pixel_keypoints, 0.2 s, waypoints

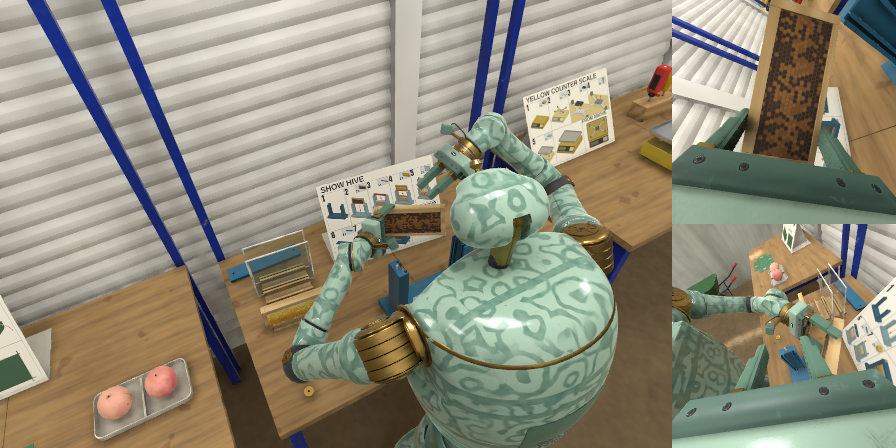R 235 -90 1083, -70 69 17, -31 -52 80, 45. L 162 -6 1233, 58 -45 68, 12 87 47, 90. Base. Camera 1139, -9 -71 -70

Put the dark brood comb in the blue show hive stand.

R609399465582462508578441506 L536519491561501483561463469 B500500500
